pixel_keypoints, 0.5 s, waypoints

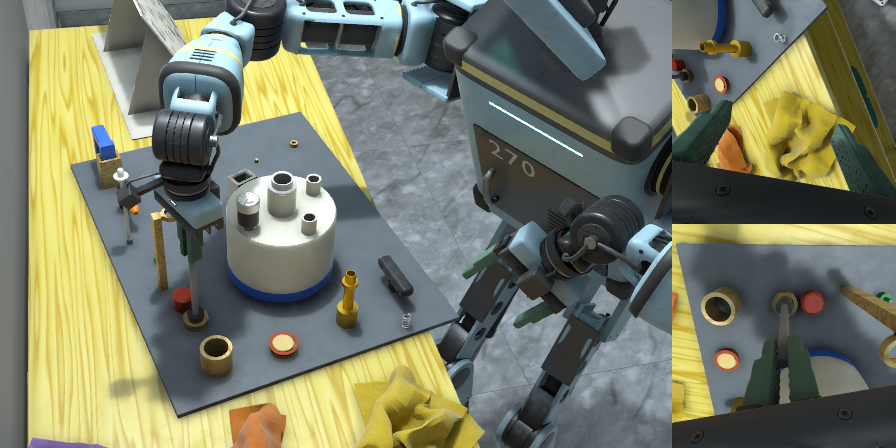R -216 39 1316, -6 75 66, -64 -54 55, 9. L 225 99 1230, -51 44 74, 72 69 8, 90. Base. Camera 1911, 6 -74 -67

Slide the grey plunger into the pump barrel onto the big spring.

R362287422371402429362391426 L718551500 B500500500
